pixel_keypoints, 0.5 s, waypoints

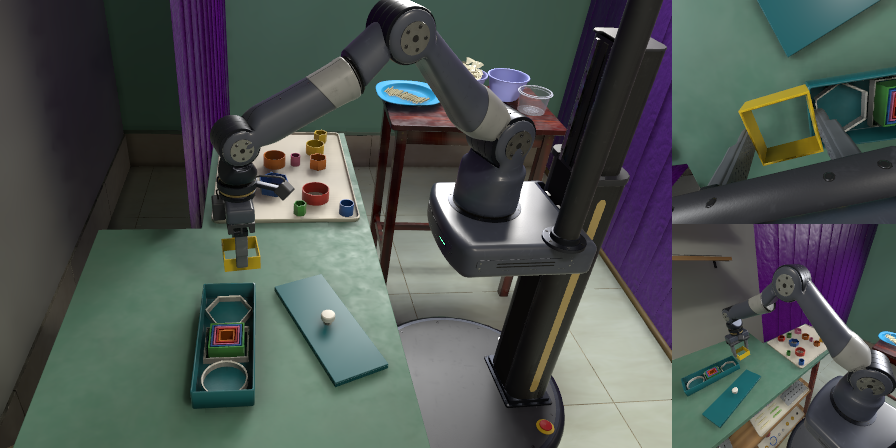R -180 46 1097, -6 82 57, 23 56 -79, 65. Base. Camera 754, 6 -83 -56

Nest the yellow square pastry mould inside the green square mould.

R388531388391595396390640394 B500500500
